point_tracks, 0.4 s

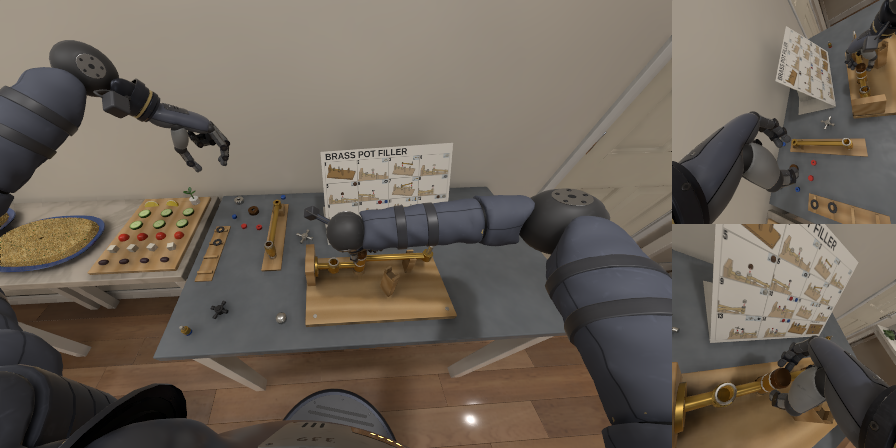R 68 77 606, 0 68 74, 59 -60 55, 37, tips 15 21 124, 23 73 125, 6 73 125, -10 41 61, -22 40 56. L -297 -145 527, 0 68 74, -81 43 -40, 39, tips 15 -19 124, 24 -74 125, 6 -74 125, -10 -40 66, -21 -39 60. Base. Camera 611, 0 -68 -73
0: (364.3, 221.2, 0.518)
1: (354.3, 258.7, 0.591)
2: (365.4, 244.6, 0.622)
3: (0.015, 0.021, 0.124)
4: (0.023, 0.073, 0.125)
5: (0.006, 0.073, 0.125)
6: (-0.010, 0.041, 0.061)
7: (-0.022, 0.040, 0.056)
10: (183.6, 107.7, 0.439)
11: (195.5, 165.6, 0.516)
12: (221.7, 157.6, 0.539)
13: (0.015, -0.019, 0.124)
14: (0.024, -0.074, 0.125)
15: (0.006, -0.074, 0.125)
16: (-0.010, -0.040, 0.066)
17: (-0.021, -0.039, 0.060)
base: (0.000, 0.000, 0.000)

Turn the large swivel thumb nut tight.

0: (364.6, 221.3, 0.518)
1: (360.4, 258.4, 0.591)
2: (360.1, 245.2, 0.621)
3: (0.015, 0.031, 0.124)
4: (0.024, 0.063, 0.125)
5: (0.006, 0.068, 0.125)
6: (-0.010, 0.040, 0.066)
7: (-0.021, 0.039, 0.060)
10: (183.7, 107.6, 0.439)
11: (195.5, 165.6, 0.515)
12: (221.8, 157.5, 0.539)
base: (0.000, 0.000, 0.001)
